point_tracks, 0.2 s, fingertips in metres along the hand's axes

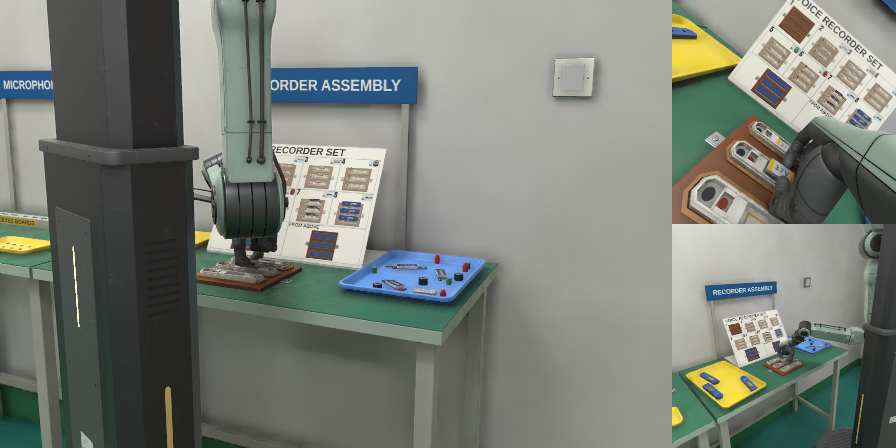R -186 91 1461, 1 97 23, 40 -22 89, 6, tips 23 38 128, 24 71 131, 8 53 78, -13 50 69. Base. Camera 399, 1 -98 -19
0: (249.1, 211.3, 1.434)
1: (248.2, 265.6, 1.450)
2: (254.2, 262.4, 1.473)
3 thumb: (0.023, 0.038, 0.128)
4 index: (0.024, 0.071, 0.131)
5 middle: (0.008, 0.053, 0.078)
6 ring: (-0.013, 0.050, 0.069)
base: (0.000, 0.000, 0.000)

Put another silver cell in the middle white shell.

0: (249.4, 211.5, 1.434)
1: (249.2, 265.4, 1.453)
2: (253.8, 263.0, 1.470)
3 thumb: (0.023, 0.042, 0.127)
4 index: (0.025, 0.067, 0.129)
6 ring: (-0.013, 0.050, 0.070)
